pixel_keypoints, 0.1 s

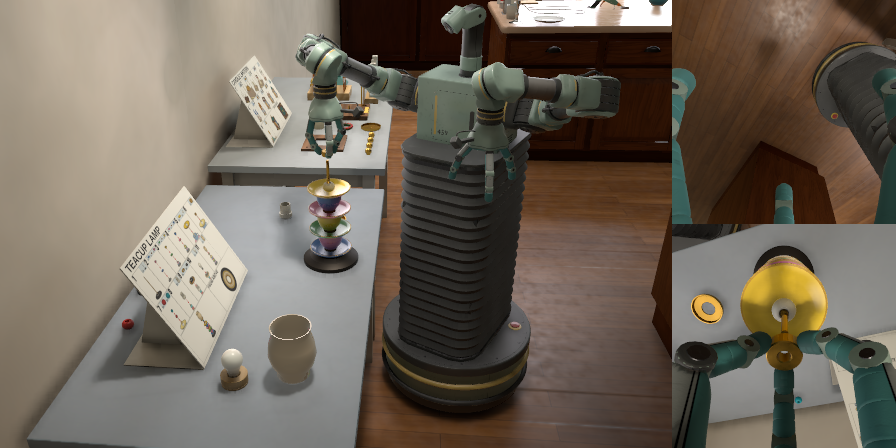R -23 -197 1720, 3 89 46, -78 31 -55, 25, tips 0 -20 146, 18 10 146, -18 10 146. L 354 -102 1533, 3 88 47, -82 -24 51, 142, tips 0 82 147, 71 -41 147, -71 -41 147. Base. Camera 1704, -3 -88 -47

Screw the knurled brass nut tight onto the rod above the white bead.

R490331503495392501487396505t500507497i491494495m510495496 L650364500615425500679446500 B500500500
